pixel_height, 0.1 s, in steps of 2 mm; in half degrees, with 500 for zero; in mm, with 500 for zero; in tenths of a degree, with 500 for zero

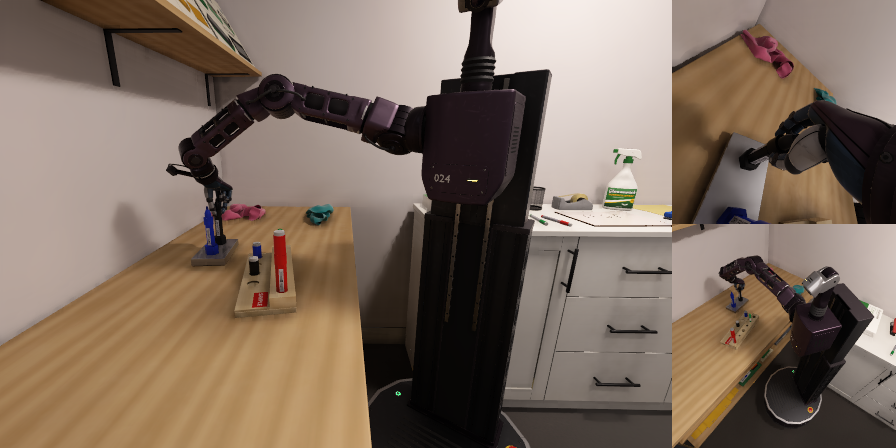R -357 221 930, 1 100 0, 21 0 98, 19, tips 12 23 104, 20 55 105, 5 54 105, -9 36 47, -18 35 43. Base. Camera 1146, 0 27 96, 100 0 0

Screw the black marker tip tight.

R217209464500477500505t500497500i500504500m500504500r500500500l500500500 B500500500
